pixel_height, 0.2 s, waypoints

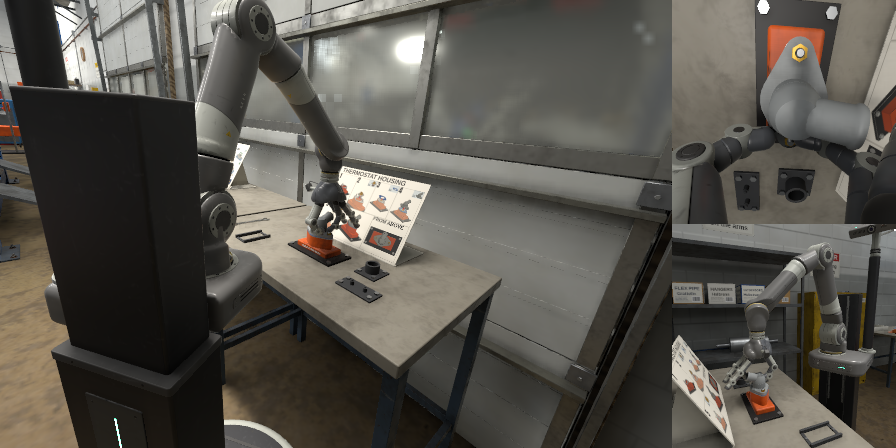R -7 349 952, 0 100 0, 70 0 71, 19, tips 0 -22 158, 30 125 157, 0 21 161, -30 124 157. Base. Camera 435, 3 31 95, 100 -8 0

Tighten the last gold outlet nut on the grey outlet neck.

R332234086500501500499t500500500i500500500m500499499 B500500499
